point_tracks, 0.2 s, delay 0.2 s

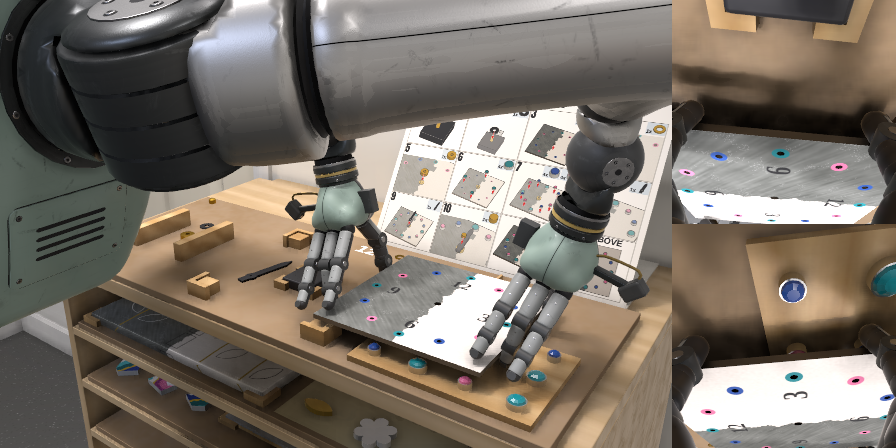R 233 131 823, -20 86 47, -61 26 -75, 104, tips 0 -63 145, 23 101 130, 0 59 147, -23 101 131. L 34 84 958, 21 96 17, 59 -26 76, 109, tips 0 64 146, 23 -101 131, 0 -63 147, -23 -101 131. Base. Camera 465, -1 -93 -36
0: (564.4, 248.2, 0.767)
1: (547.9, 313.4, 0.870)
2: (506.8, 353.2, 0.777)
3: (0.000, -0.063, 0.145)
4: (0.023, 0.101, 0.130)
5: (0.000, 0.059, 0.147)
6: (-0.023, 0.101, 0.131)
10: (341.3, 199.7, 0.938)
11: (384.3, 268.2, 1.007)
12: (331.8, 298.7, 0.909)
13: (0.000, 0.064, 0.146)
14: (0.023, -0.101, 0.131)
15: (0.000, -0.063, 0.147)
16: (-0.023, -0.101, 0.131)
base: (0.000, 0.000, 0.000)

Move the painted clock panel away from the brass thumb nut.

0: (562.8, 250.5, 0.768)
1: (547.8, 314.1, 0.874)
2: (503.4, 357.0, 0.774)
3: (0.000, -0.066, 0.144)
4: (0.023, 0.103, 0.129)
5: (0.000, 0.066, 0.146)
6: (-0.023, 0.103, 0.130)
10: (342.3, 202.4, 0.938)
11: (386.1, 270.4, 1.007)
12: (332.9, 301.8, 0.907)
13: (0.000, 0.066, 0.145)
14: (0.023, -0.103, 0.129)
16: (-0.023, -0.103, 0.129)
